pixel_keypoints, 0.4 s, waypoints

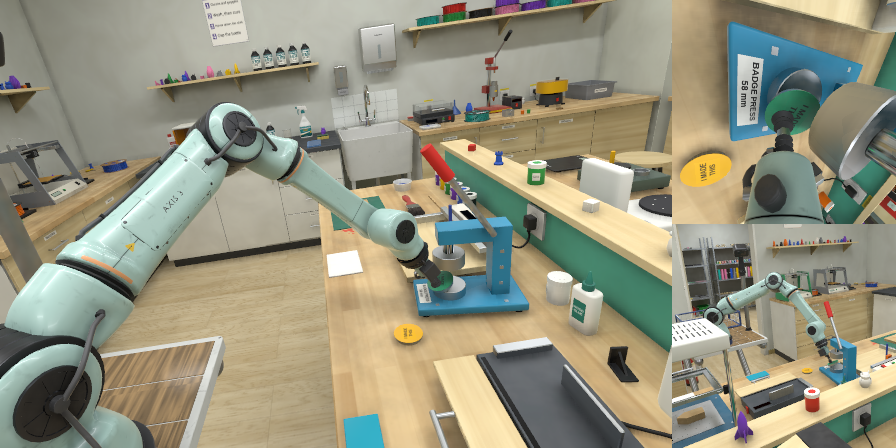R 235 139 883, 59 65 48, 72 -69 6, 40. Camera 1423, -13 -91 -39

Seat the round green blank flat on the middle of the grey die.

R569553504597599508611567499
